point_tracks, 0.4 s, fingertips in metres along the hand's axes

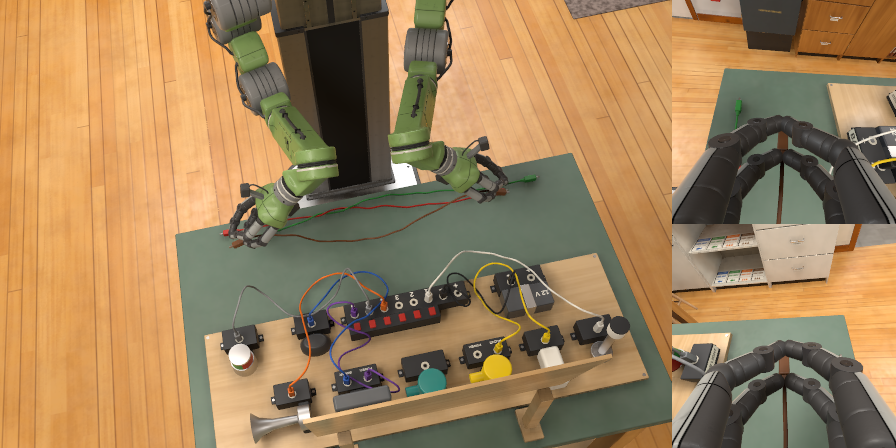R -201 24 1555, -65 56 52, -22 -79 57, 0, tips 18 -3 145, 18 6 145, -18 8 146, -18 -8 146. L 341 -83 1568, 78 28 56, 13 81 -58, 0, tips 18 2 146, 18 -6 148, -18 -8 147, -18 7 147. Base. Camera 1496, -8 -49 -87
0: (274.5, 201.8, 1.493)
1: (240.7, 238.0, 1.549)
2: (239.3, 230.4, 1.561)
3 thumb: (0.018, -0.003, 0.145)
4 index: (0.018, 0.006, 0.145)
5 middle: (-0.018, 0.008, 0.146)
6 ring: (-0.018, -0.008, 0.146)
10: (456.0, 166.1, 1.502)
11: (496.2, 187.7, 1.563)
12: (493.8, 180.4, 1.574)
13 thumb: (0.018, 0.002, 0.146)
14 index: (0.018, -0.006, 0.148)
15 middle: (-0.018, -0.008, 0.147)
16 ring: (-0.018, 0.007, 0.147)
base: (0.000, 0.000, 0.000)

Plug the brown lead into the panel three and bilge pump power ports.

0: (288.8, 220.4, 1.394)
1: (261.1, 258.0, 1.467)
2: (262.2, 250.3, 1.480)
3 thumb: (0.018, 0.028, 0.122)
4 index: (0.018, -0.038, 0.109)
5 middle: (-0.018, -0.038, 0.108)
6 ring: (-0.018, 0.038, 0.108)
10: (484.5, 179.7, 1.406)
11: (517.0, 205.0, 1.482)
12: (511.8, 198.7, 1.495)
13 thumb: (0.018, -0.031, 0.120)
14 index: (0.018, 0.042, 0.105)
15 middle: (-0.018, 0.039, 0.107)
16 ring: (-0.018, -0.039, 0.107)
